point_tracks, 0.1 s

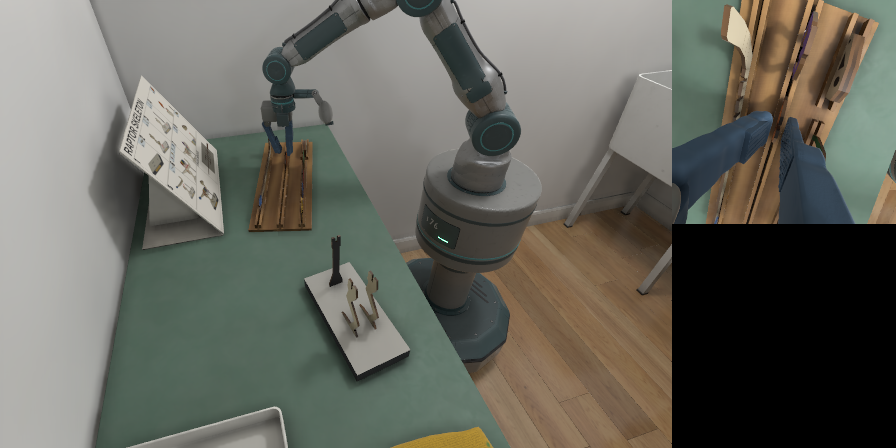R -148 -224 1135, -1 74 67, 100 -2 3, 15. Camera 649, 0 -75 -66
0: (282.5, 111.5, 1.055)
1: (280.2, 149.1, 1.134)
2: (291.8, 148.9, 1.136)

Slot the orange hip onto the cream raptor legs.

0: (282.5, 116.4, 1.064)
1: (280.2, 153.3, 1.144)
2: (291.7, 153.1, 1.145)
